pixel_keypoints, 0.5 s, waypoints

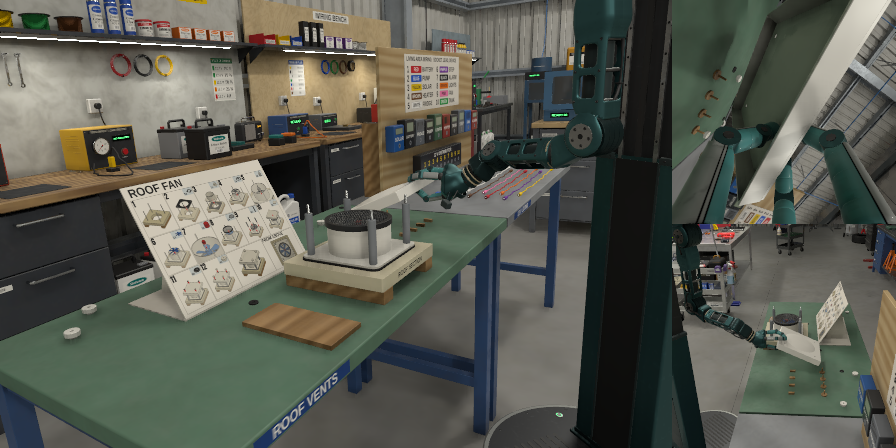R 215 -123 1412, -88 -6 47, -7 -96 -26, 2, tips 0 -14 150, 6 3 148, -6 3 148. Base. Camera 1233, -6 -96 -26

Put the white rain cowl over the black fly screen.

R612391436567393438568377434t500517491i483490488m517490488 B500500501
